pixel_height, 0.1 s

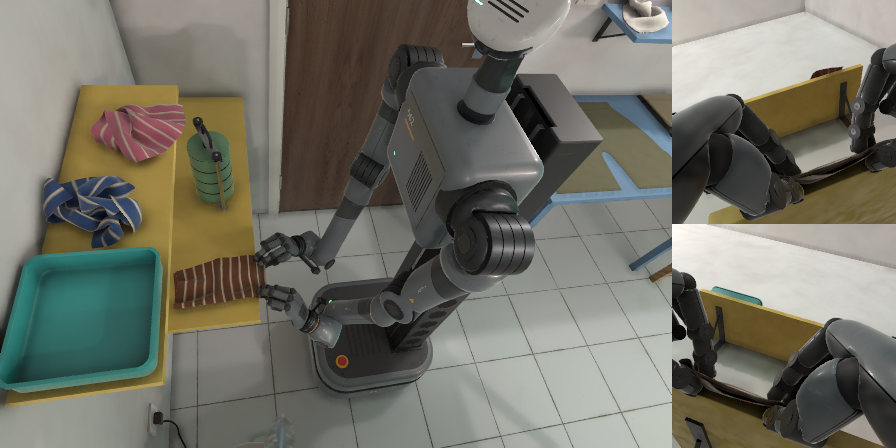R -69 1024 553, -79 0 -61, 0 -100 0, 4, tips 18 29 124, 24 47 123, 6 52 124, -13 41 62. L -52 1025 467, -96 0 28, 0 100 0, 2, tips 17 -31 124, 23 -46 123, 6 -53 126, -13 -40 60. Base. Camera 1026, 11 82 56, 99 -14 0

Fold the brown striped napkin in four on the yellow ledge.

R259261003500500500496t501518495i500497499m500493497r500500500 L262290001500500500498t504466486i499511495m500519489r500500498 B500500500
